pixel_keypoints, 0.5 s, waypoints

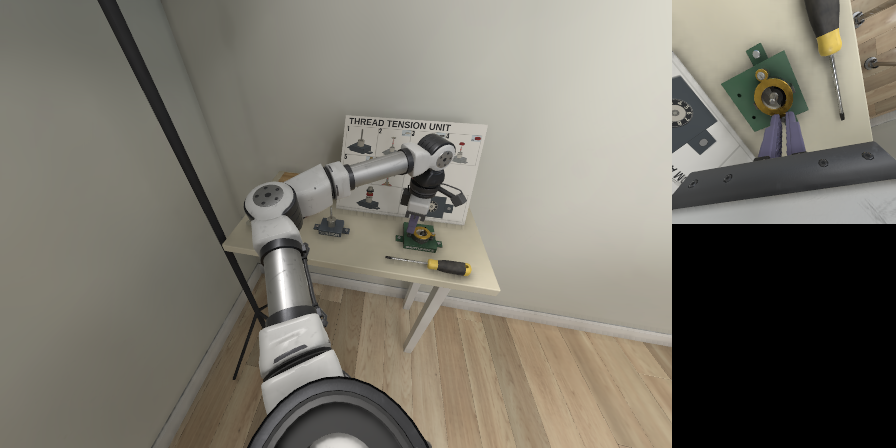R 215 9 647, 0 74 67, -40 62 -68, 8. Base. Head 1 42. Camera 495, 0 -74 -67

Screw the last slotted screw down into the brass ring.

R585451500578503486571504514 B500500500
